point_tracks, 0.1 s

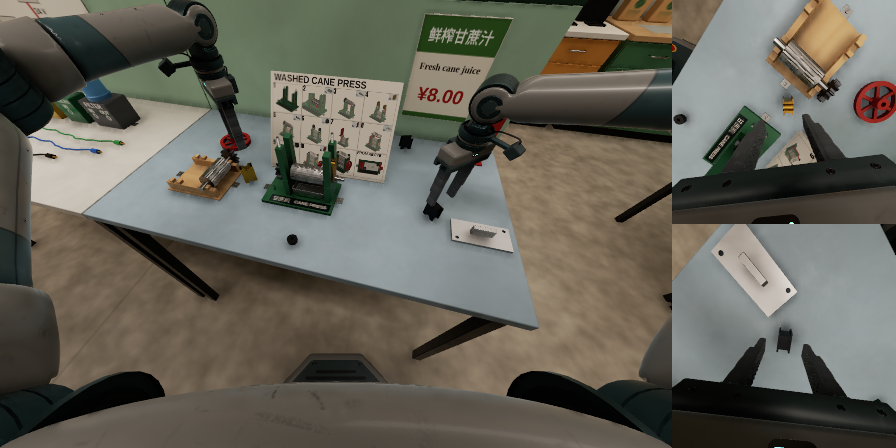R 296 -78 627, 0 60 80, -89 36 -27, 63. L -293 -252 663, 0 61 79, -56 -66 50, 64. Base. Head 0 52. Camera 1379, 0 -61 -80
0: (459.9, 159.7, 0.532)
1: (451.9, 190.5, 0.639)
2: (429.2, 200.1, 0.616)
10: (219.5, 94.9, 0.568)
11: (231.3, 131.6, 0.684)
12: (241.0, 144.8, 0.642)
base: (0.000, 0.000, 0.000)
head: (-0.001, 0.916)

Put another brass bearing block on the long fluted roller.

0: (460.0, 159.7, 0.532)
1: (452.0, 190.6, 0.639)
2: (429.4, 200.1, 0.616)
10: (223.9, 114.2, 0.611)
11: (235.5, 145.3, 0.728)
12: (242.3, 159.3, 0.684)
